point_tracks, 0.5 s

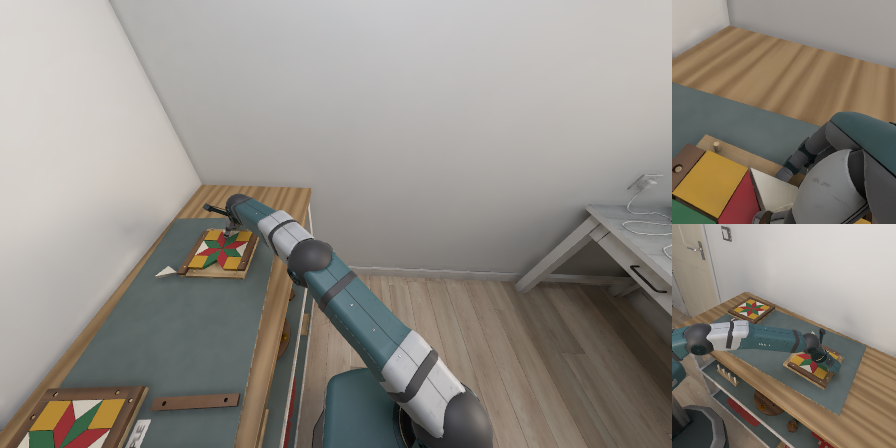R -411 32 865, -52 73 44, 2 -51 86, 18, tips 15 23 124, 15 69 125, 7 43 71. Base. Camera 680, 0 -71 -71
0: (238.8, 207.6, 0.812)
1: (226.5, 234.0, 0.848)
2: (230.7, 228.6, 0.881)
3: (0.015, 0.023, 0.124)
4: (0.015, 0.069, 0.125)
5: (0.007, 0.043, 0.071)
base: (0.000, 0.000, 0.000)

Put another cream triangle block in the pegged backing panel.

0: (238.7, 207.4, 0.811)
1: (226.4, 233.8, 0.848)
2: (230.6, 228.4, 0.881)
3: (0.016, 0.021, 0.124)
5: (0.007, 0.043, 0.070)
